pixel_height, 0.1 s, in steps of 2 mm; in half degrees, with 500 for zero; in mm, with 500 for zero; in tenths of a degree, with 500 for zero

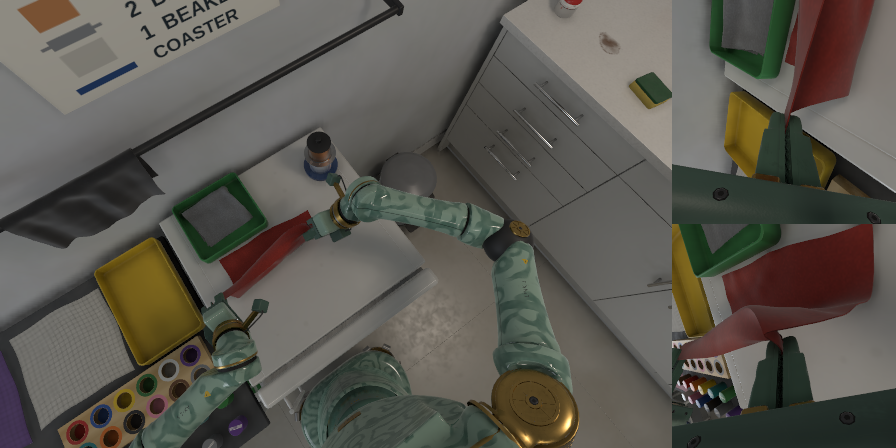R -59 824 236, -61 78 -14, 66 59 46, 2. L -260 829 82, -41 69 60, 40 72 -57, 2. Base. Camera 1795, 0 95 31, 100 0 0

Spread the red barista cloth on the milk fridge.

R315244474500499498499 L228309471499500499502 B500500500
